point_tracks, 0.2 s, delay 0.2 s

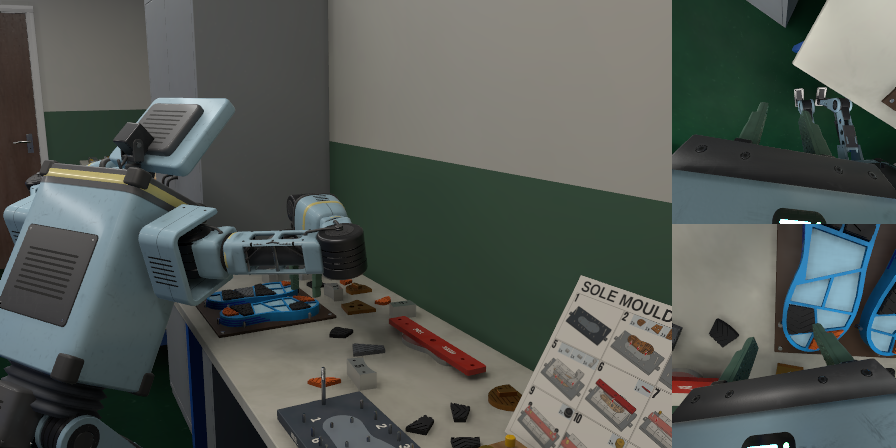R -77 163 1641, 1 98 21, -66 -15 74, 77. L -574 57 1942, 2 98 21, 66 15 -74, 44. Base. Camera 584, -1 -98 -21
0: (303.6, 241.4, 1.616)
1: (316.8, 291.8, 1.605)
2: (292.8, 283.3, 1.677)
10: (140.4, 202.5, 1.917)
11: (148.3, 243.8, 1.919)
12: (138.9, 240.2, 1.966)
base: (0.000, 0.000, 0.000)

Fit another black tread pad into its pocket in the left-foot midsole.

0: (330.0, 250.0, 1.546)
1: (348.0, 301.3, 1.546)
2: (314.2, 295.0, 1.596)
10: (140.5, 202.6, 1.917)
11: (148.4, 243.8, 1.918)
12: (139.0, 240.2, 1.965)
